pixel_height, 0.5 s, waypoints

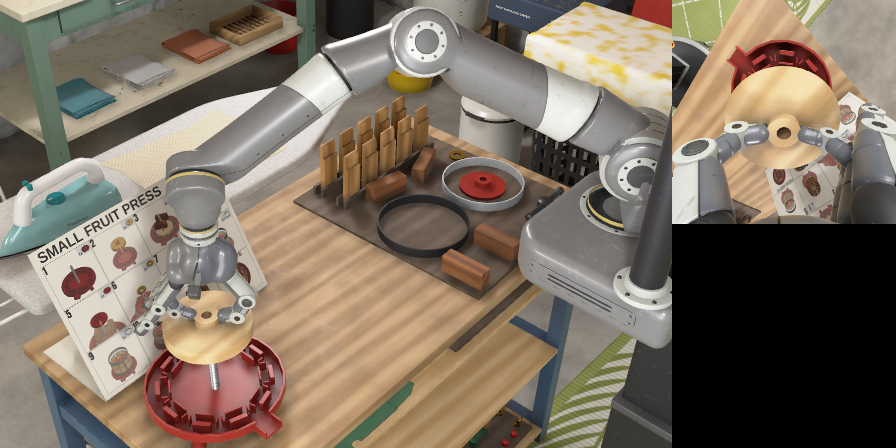R -218 1060 1126, -2 100 -1, -100 -2 6, 34, tips 0 -30 157, 30 105 173, 0 27 160, -30 105 173. Base. Camera 1266, 0 61 79, 100 0 0

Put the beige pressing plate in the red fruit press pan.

R209345142500500500485t500512495i500504497m500482493r500504497 B500500500
